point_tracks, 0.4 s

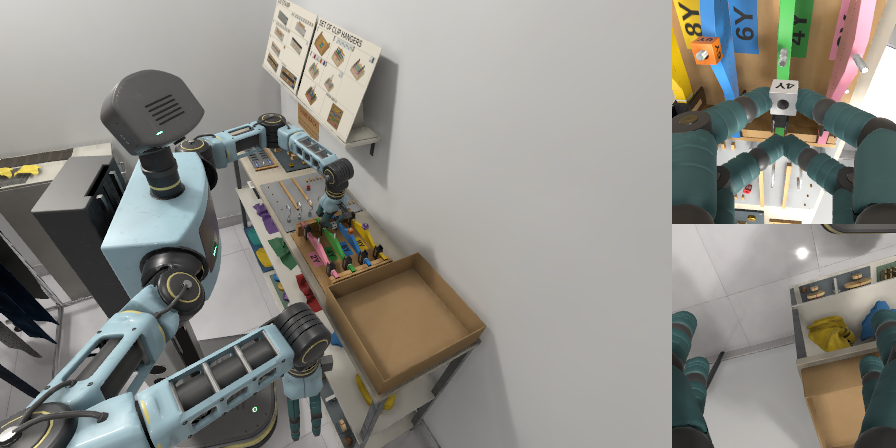R -66 321 622, -7 74 67, -20 -67 71, 112, tips 19 -66 131, 19 66 131, -19 66 131, -19 -66 131. L -17 -13 1105, -11 61 78, -86 33 -38, 9, tips 18 12 129, 19 -13 130, -19 -4 127, -19 4 127. Base. Camera 874, 7 -74 -67
0: (300.5, 363.4, 0.541)
1: (305.1, 430.5, 0.575)
2: (296.2, 358.3, 0.669)
3: (0.019, -0.066, 0.131)
4: (0.019, 0.066, 0.131)
5: (-0.019, 0.066, 0.131)
6: (-0.019, -0.066, 0.131)
10: (333.7, 195.1, 1.011)
11: (326.2, 220.5, 1.099)
12: (333.6, 217.7, 1.110)
13: (0.018, 0.012, 0.129)
14: (0.019, -0.013, 0.130)
15: (-0.019, -0.004, 0.127)
16: (-0.019, 0.004, 0.127)
base: (0.000, 0.000, 0.000)

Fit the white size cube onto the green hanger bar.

0: (300.2, 363.1, 0.542)
1: (304.9, 430.1, 0.575)
2: (296.0, 357.9, 0.669)
10: (335.7, 199.8, 1.013)
11: (329.5, 224.5, 1.103)
12: (334.7, 222.6, 1.111)
13: (0.018, -0.024, 0.101)
14: (0.019, 0.037, 0.072)
15: (-0.019, 0.038, 0.078)
16: (-0.019, -0.038, 0.078)
